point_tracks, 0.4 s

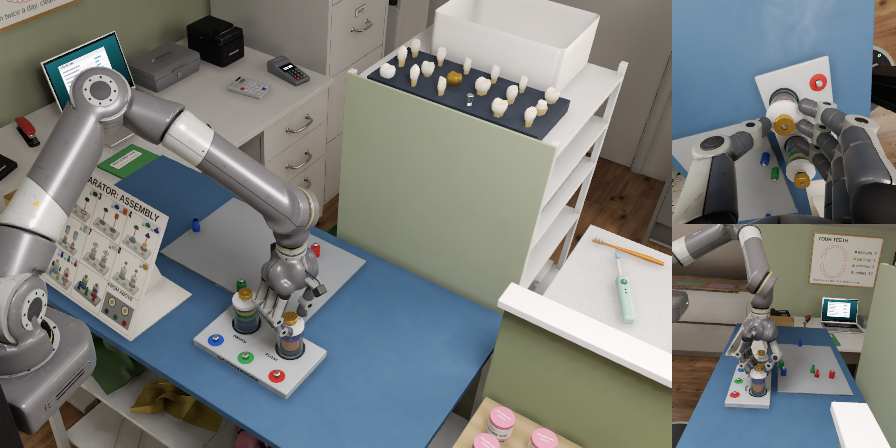R -95 189 1574, -4 77 63, -79 36 -49, 34, tips 0 -29 176, 30 27 178, 0 28 179, -30 27 178. Base. Camera 1274, 4 -78 -63
0: (290.1, 271.1, 1.498)
1: (300.4, 307.7, 1.587)
2: (279.3, 318.3, 1.560)
3: (0.000, -0.029, 0.176)
4: (0.030, 0.027, 0.178)
5: (0.000, 0.028, 0.179)
6: (-0.030, 0.027, 0.178)
base: (0.000, 0.000, 0.000)

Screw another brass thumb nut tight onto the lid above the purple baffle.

0: (290.1, 270.4, 1.498)
1: (291.0, 303.3, 1.594)
2: (288.5, 321.6, 1.553)
5: (0.000, 0.027, 0.178)
6: (-0.030, 0.026, 0.178)
